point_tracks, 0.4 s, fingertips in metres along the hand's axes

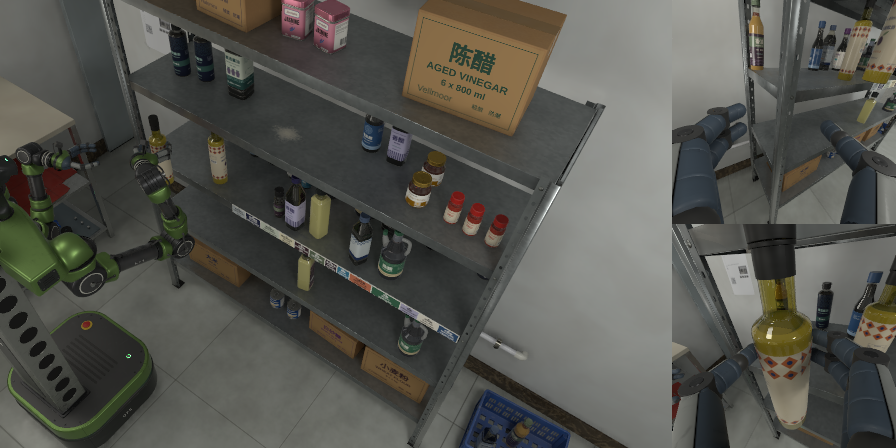R -641 -281 1897, 12 -58 81, 99 16 -4, 51, tips 0 -34 144, 12 35 146, -12 33 146. L -971 -273 2118, 89 -21 40, 42 70 -58, 82, tips 0 50 145, 12 -49 147, -12 -49 147. Base. Camera 2442, 8 -67 -74
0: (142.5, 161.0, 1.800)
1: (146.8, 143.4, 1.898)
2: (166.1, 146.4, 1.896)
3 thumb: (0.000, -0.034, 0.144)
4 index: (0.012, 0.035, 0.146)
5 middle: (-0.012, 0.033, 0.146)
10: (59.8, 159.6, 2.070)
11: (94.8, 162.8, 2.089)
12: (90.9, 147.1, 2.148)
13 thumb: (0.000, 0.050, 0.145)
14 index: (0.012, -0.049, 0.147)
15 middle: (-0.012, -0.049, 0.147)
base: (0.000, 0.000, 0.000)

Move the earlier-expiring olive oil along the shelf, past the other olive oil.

0: (154.3, 162.9, 1.845)
1: (163.4, 145.9, 1.944)
2: (177.8, 149.3, 1.937)
3 thumb: (0.000, 0.004, 0.130)
4 index: (0.012, 0.001, 0.135)
5 middle: (-0.012, 0.001, 0.134)
10: (59.8, 159.6, 2.070)
11: (94.7, 162.8, 2.089)
12: (90.8, 147.1, 2.148)
15 middle: (-0.012, -0.050, 0.146)
